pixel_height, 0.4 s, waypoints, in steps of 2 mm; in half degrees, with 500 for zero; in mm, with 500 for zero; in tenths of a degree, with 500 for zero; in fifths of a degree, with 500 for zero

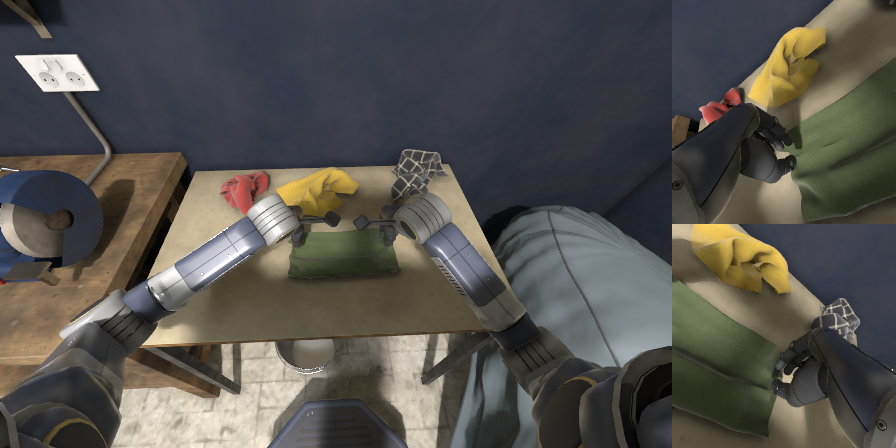R 129 550 413, 0 100 0, -5 0 100, 14, tips 15 32 124, 21 62 126, 4 61 126, -13 62 122, -28 64 109. L -98 549 410, 0 100 0, 7 0 -100, 13, tips 15 -33 124, 21 -61 125, 4 -61 125, -13 -62 121, -28 -64 109. Base. Head -3 50. Camera 1402, 0 77 64, 100 0 0

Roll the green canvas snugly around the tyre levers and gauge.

R382237422500499500505t500497500i500502500m500503500r500503500l500502500 L297240421501501500506t500502500i500497500m500497500r500498500l500497500 B500500500
